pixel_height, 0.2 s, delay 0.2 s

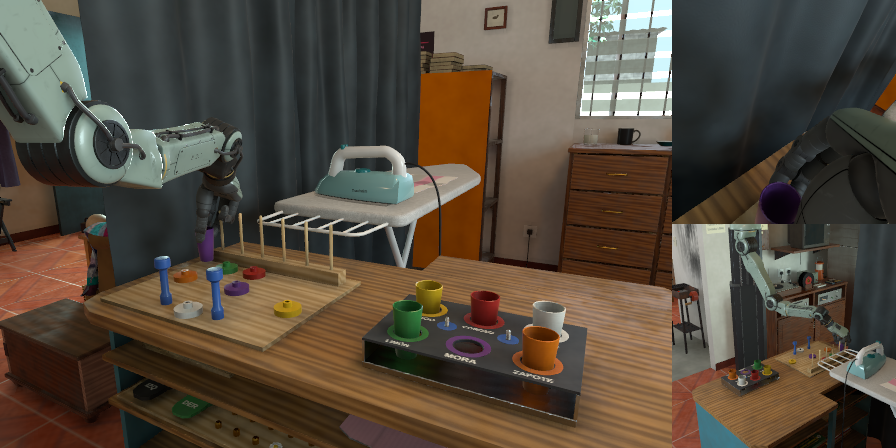R -301 261 1025, -31 95 3, 10 0 100, 33, tips 19 29 149, 31 81 150, 8 81 150, -13 48 73. Base. Camera 349, 0 23 97, 100 1 0

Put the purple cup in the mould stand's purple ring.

R205196170500508500485t501506499i499497499m500497499r500502496 B500500500
